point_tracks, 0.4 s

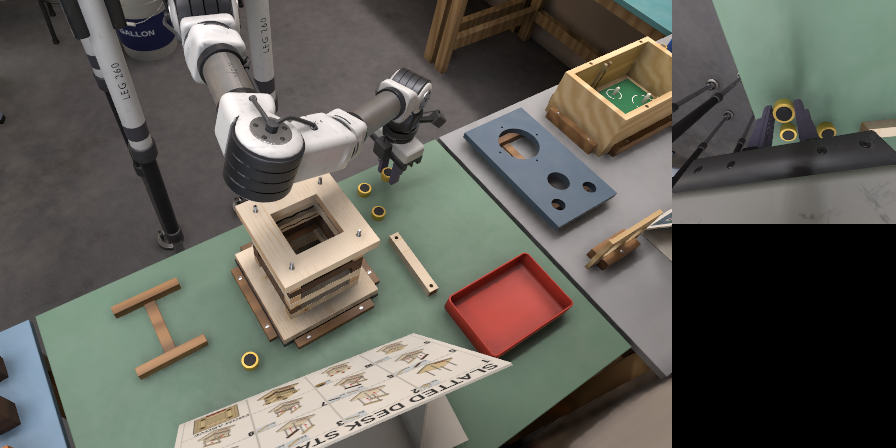R 113 -110 1053, -7 55 83, 57 70 -42, 28. Base. Camera 841, 6 -56 -83
0: (397.4, 131.8, 0.954)
1: (380.8, 164.2, 1.064)
2: (394.7, 179.1, 1.043)
base: (0.000, 0.000, 0.000)

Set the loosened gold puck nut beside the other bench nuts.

0: (395.4, 138.9, 0.974)
1: (378.1, 167.5, 1.088)
2: (394.3, 187.1, 1.060)
